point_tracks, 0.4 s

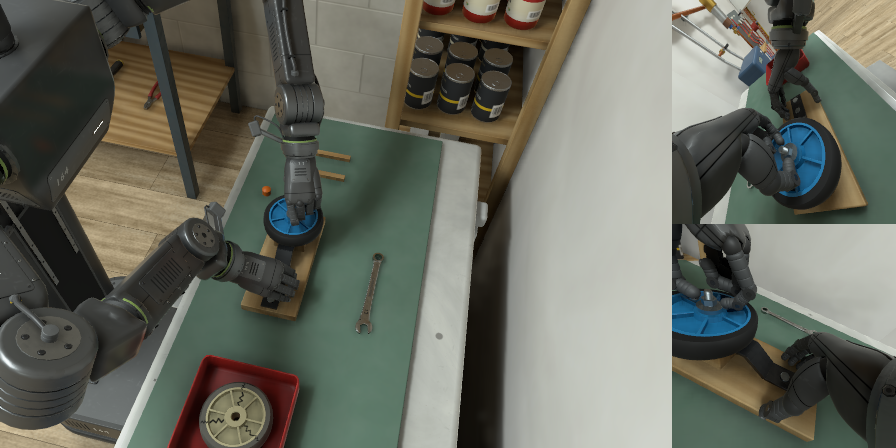R -116 93 979, 4 29 96, 97 21 -10, 65, tips 13 1 105, 18 78 105, 4 78 105, -11 79 102, -23 80 90. L -75 -19 1005, -4 59 80, -8 -80 59, 11, tips 14 -23 90, 14 -56 92, 5 -36 61, -8 -34 52, -18 -33 48. Base. Camera 886, 5 -61 -79
0: (258.7, 259.9, 0.864)
1: (247.6, 269.6, 0.983)
2: (293.0, 279.9, 0.975)
3: (0.013, 0.001, 0.105)
4: (0.018, 0.078, 0.105)
5: (0.004, 0.078, 0.105)
6: (-0.011, 0.079, 0.102)
7: (-0.023, 0.080, 0.090)
10: (292.9, 168.5, 0.908)
11: (293.8, 205.8, 1.014)
12: (294.5, 219.2, 0.996)
13: (0.014, -0.023, 0.090)
14: (0.014, -0.056, 0.092)
15: (0.005, -0.036, 0.061)
16: (-0.008, -0.034, 0.052)
17: (-0.018, -0.033, 0.048)
base: (0.000, 0.000, 0.000)

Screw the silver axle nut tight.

0: (259.9, 263.4, 0.868)
1: (247.4, 271.4, 0.987)
2: (292.8, 282.3, 0.980)
5: (0.003, 0.079, 0.105)
6: (-0.014, 0.078, 0.103)
10: (293.4, 167.1, 0.908)
11: (290.6, 205.8, 1.012)
12: (296.6, 218.0, 0.995)
13: (0.015, -0.022, 0.090)
15: (0.005, -0.036, 0.062)
16: (-0.008, -0.034, 0.055)
17: (-0.018, -0.033, 0.049)
